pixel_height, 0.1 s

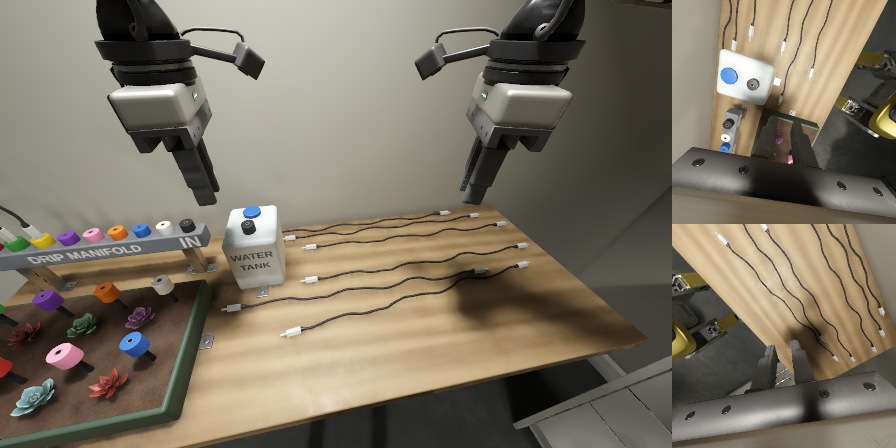R 176 158 260, 1 100 0, 25 0 97, 20. L -166 158 257, 0 100 0, 26 0 -97, 20. Base. Head 0 40. Camera 438, 0 64 77, 100 0 0

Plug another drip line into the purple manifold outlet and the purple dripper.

R481196260500494491500 L217203260497500509500 E500500
